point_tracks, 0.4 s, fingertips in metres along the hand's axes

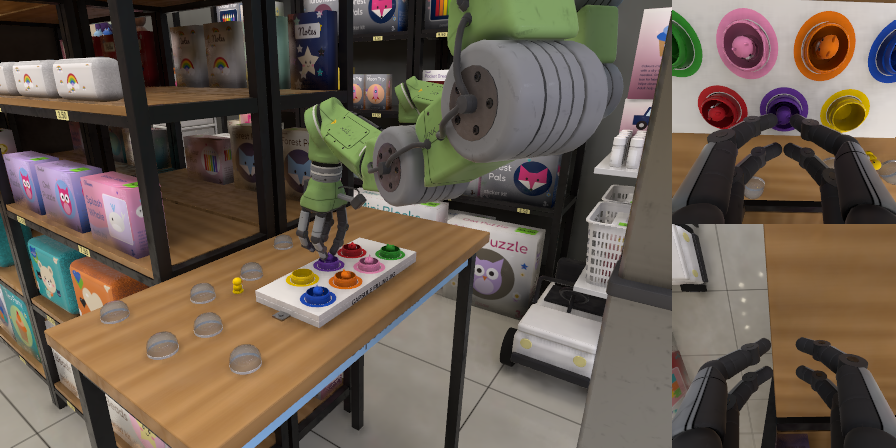R 199 -92 1234, 2 94 33, -61 27 -74, 27, tips 18 -22 147, 18 21 147, -18 22 147, -18 -22 147. L -29 49 913, -7 92 39, -61 27 -74, 13, tips 18 14 147, 18 -15 147, -18 -9 144, -18 8 144. Base. Camera 403, -2 -94 -33
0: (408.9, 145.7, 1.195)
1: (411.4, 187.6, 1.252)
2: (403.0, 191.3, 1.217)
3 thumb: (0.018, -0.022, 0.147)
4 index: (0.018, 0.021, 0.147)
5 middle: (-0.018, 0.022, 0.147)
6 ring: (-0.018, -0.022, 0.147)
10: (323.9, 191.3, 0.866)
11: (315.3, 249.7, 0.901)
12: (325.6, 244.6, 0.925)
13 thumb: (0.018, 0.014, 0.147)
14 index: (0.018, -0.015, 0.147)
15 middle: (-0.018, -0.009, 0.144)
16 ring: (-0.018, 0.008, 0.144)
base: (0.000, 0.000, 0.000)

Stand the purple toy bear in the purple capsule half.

0: (390.7, 150.1, 1.140)
1: (394.1, 193.6, 1.198)
2: (384.6, 197.7, 1.163)
3 thumb: (0.019, -0.022, 0.147)
4 index: (0.018, 0.022, 0.147)
5 middle: (-0.018, 0.021, 0.147)
10: (323.9, 192.1, 0.867)
11: (314.5, 250.8, 0.900)
12: (326.4, 245.0, 0.928)
13 thumb: (0.018, 0.017, 0.146)
14 index: (0.018, -0.019, 0.146)
15 middle: (-0.018, -0.012, 0.144)
16 ring: (-0.018, 0.010, 0.144)
